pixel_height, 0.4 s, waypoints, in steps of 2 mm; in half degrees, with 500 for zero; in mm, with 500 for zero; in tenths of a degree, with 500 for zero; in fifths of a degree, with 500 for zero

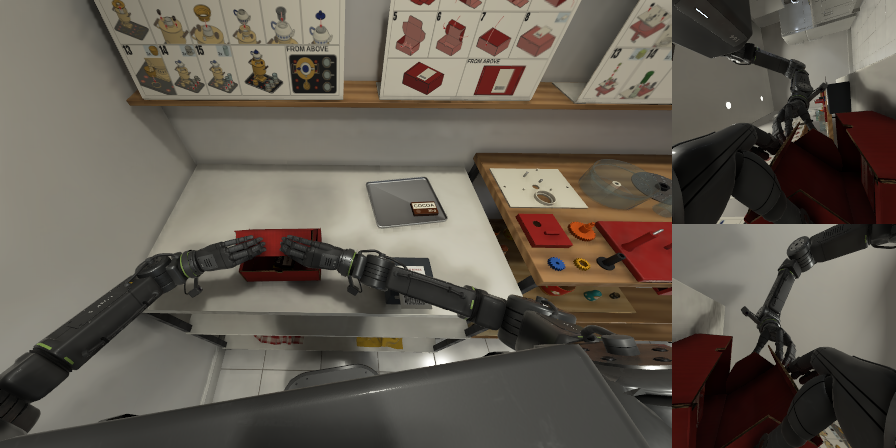R -89 523 307, -61 35 71, -76 -52 -39, 81, tips 13 -10 103, 18 89 104, 3 89 105, -11 90 102, -24 88 86. L -217 523 306, 59 36 73, -77 51 37, 81, tips 13 10 103, 18 -89 104, 4 -90 105, -10 -90 102, -23 -87 86. Base. Head -8 54. Camera 1444, 0 81 59, 100 0 0

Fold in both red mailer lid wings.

R301254447527493495500t502502500i499501500m500500500r500500500l500500500 L252254447527507505499t500499500i501498499m500500500r500500500l500499499 B500500500 E501500
